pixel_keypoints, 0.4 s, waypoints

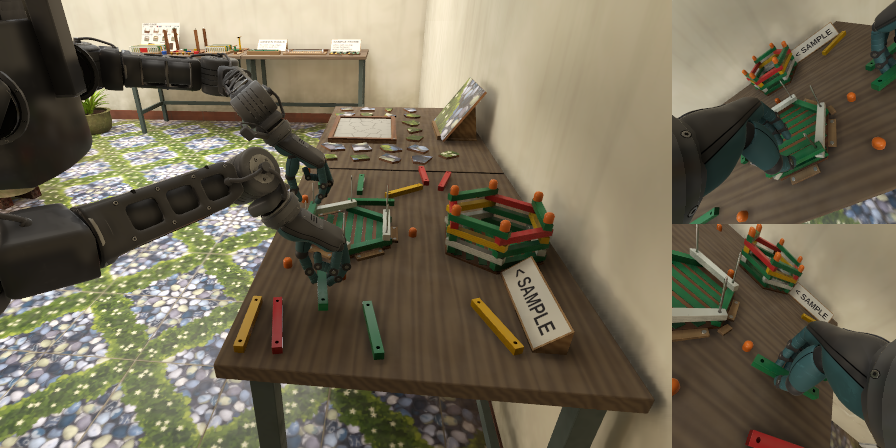R -23 91 722, 1 88 47, 100 -3 3, 11, tips 15 33 124, 23 58 126, 7 59 125, -10 40 60. L -60 -61 912, 1 89 46, -100 -2 6, 27, tips 15 -26 125, 24 -68 126, 6 -68 125, -10 -40 66. Base. Camera 1280, -1 -88 -48

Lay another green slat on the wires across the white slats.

R498404549493499543503496547t502517494i498490497m499492496r500501497 L481335518471416517494417516t500500500i500500499m500500500r500500499
